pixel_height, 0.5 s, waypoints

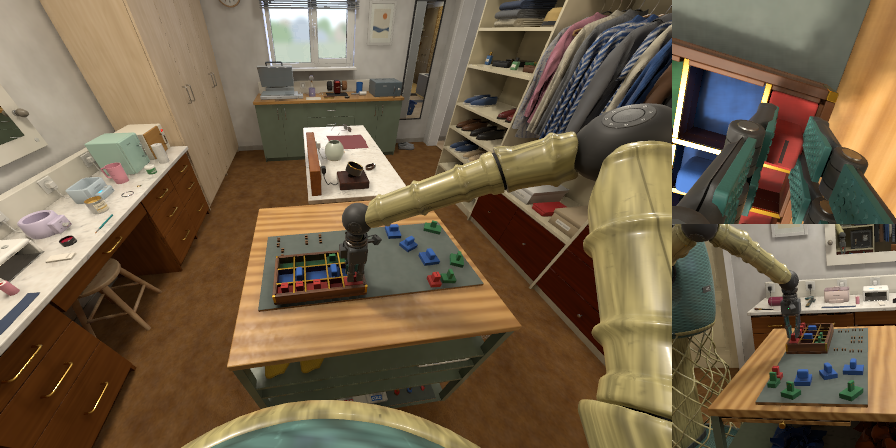R 60 623 500, 0 100 1, 13 1 -99, 21. Base. Camera 720, 0 63 77, 100 0 0

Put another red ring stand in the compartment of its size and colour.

R353276078500500500479 B500500500
